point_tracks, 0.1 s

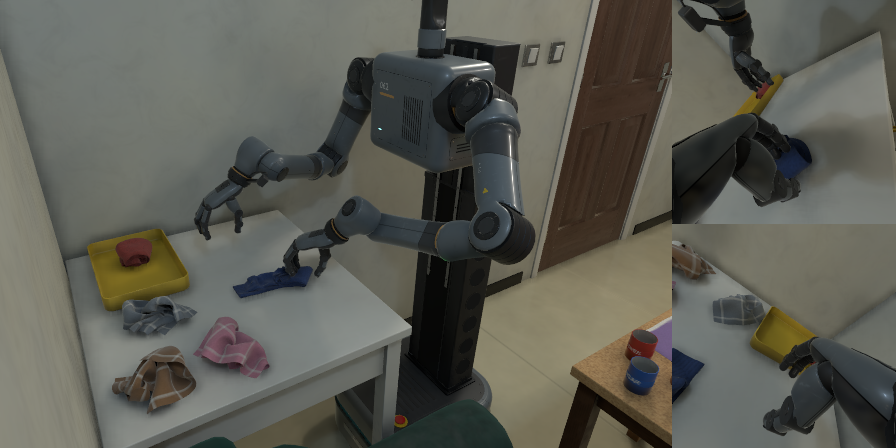R -299 17 1273, -1 89 45, -93 16 -34, 62, tips 17 7 124, 27 86 125, 6 86 124, -16 87 121. L -74 113 1231, -16 87 47, 96 24 -13, 39, tips 17 -19 123, 26 -75 125, 6 -75 125, -15 -75 121. Base. Camera 1477, 0 -89 -46
0: (216.6, 187.2, 1.219)
1: (236.8, 227.0, 1.287)
2: (205.3, 232.2, 1.259)
3: (0.017, 0.007, 0.124)
4: (0.027, 0.086, 0.125)
5: (0.006, 0.086, 0.124)
6: (-0.016, 0.087, 0.121)
10: (312.3, 226.9, 1.174)
11: (317.2, 270.7, 1.227)
12: (294.8, 264.7, 1.235)
13: (0.017, -0.019, 0.123)
14: (0.026, -0.075, 0.125)
15: (0.006, -0.075, 0.125)
16: (-0.015, -0.075, 0.121)
base: (0.000, 0.000, 0.000)

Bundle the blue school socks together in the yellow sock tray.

6: (-0.016, 0.086, 0.121)
10: (312.3, 229.3, 1.177)
11: (317.2, 272.9, 1.230)
12: (294.9, 266.9, 1.238)
